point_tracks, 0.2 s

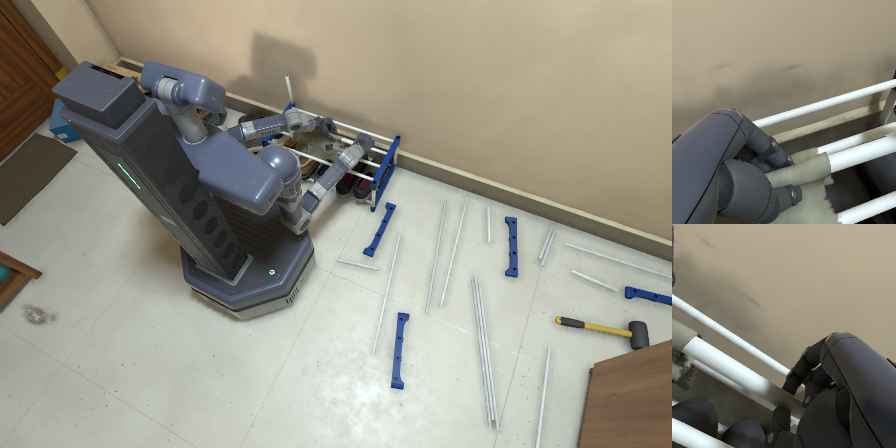R 117 -332 1693, 20 10 98, 40 -92 2, 2, tips 18 34 106, 18 58 107, 6 45 63, -10 43 56, -22 42 51. L -8 -381 1727, 49 59 64, -44 80 -41, 1, tips 15 -36 125, 21 -57 127, 4 -48 124, -12 -47 122, -27 -49 109. Base. Camera 1586, -5 -48 -88
0: (358.1, 137.6, 1.576)
1: (360.9, 148.7, 1.693)
2: (363.0, 144.0, 1.694)
3: (0.018, 0.034, 0.106)
4: (0.018, 0.058, 0.107)
5: (0.006, 0.045, 0.063)
6: (-0.010, 0.043, 0.056)
7: (-0.022, 0.042, 0.051)
10: (319.2, 115.8, 1.650)
11: (332.1, 138.4, 1.722)
12: (334.2, 135.0, 1.731)
13: (0.015, -0.036, 0.125)
14: (0.021, -0.057, 0.127)
15: (0.004, -0.048, 0.124)
16: (-0.012, -0.047, 0.122)
17: (-0.027, -0.049, 0.109)
base: (0.000, 0.000, 0.000)

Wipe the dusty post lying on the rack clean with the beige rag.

0: (353.0, 136.0, 1.584)
1: (356.2, 146.9, 1.701)
2: (358.0, 142.7, 1.701)
3: (0.022, 0.052, 0.096)
4: (0.023, 0.040, 0.095)
7: (-0.021, 0.041, 0.051)
10: (319.8, 116.0, 1.649)
11: (332.8, 138.5, 1.721)
12: (334.8, 135.3, 1.730)
13: (0.016, -0.054, 0.119)
14: (0.020, -0.043, 0.122)
15: (0.004, -0.046, 0.123)
16: (-0.012, -0.046, 0.122)
17: (-0.028, -0.049, 0.109)
